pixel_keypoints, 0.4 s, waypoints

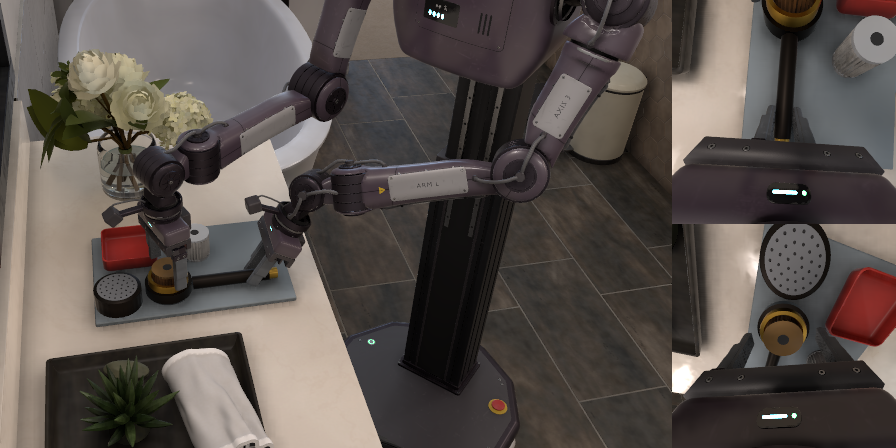R -302 77 1469, -6 78 62, -59 -53 61, 90. L -155 92 1529, -54 73 42, -25 -61 75, 24. Base. Camera 1057, 6 -78 -62

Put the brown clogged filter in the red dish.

R327484502340581510323547493 L449506502415567500419585505 B500500500
